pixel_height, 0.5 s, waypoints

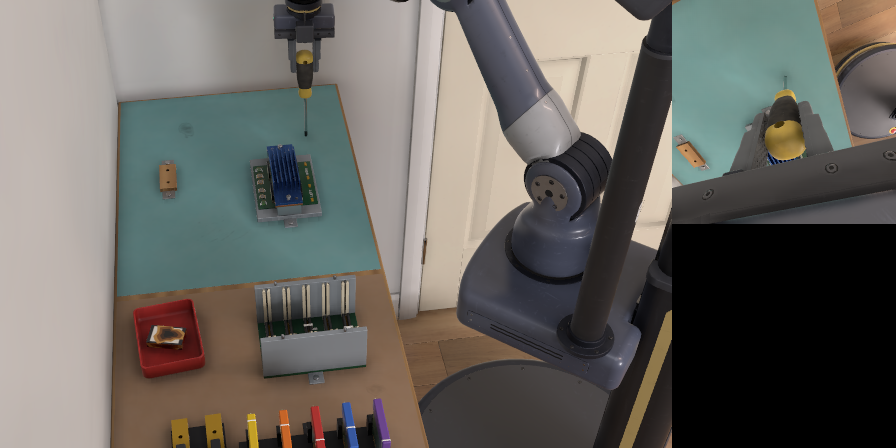R -59 1072 1569, -1 100 0, 100 1 6, 31. Base. Camera 1245, 0 69 72, 100 0 0

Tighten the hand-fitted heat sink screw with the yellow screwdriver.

R295038247500502500469 B500500500
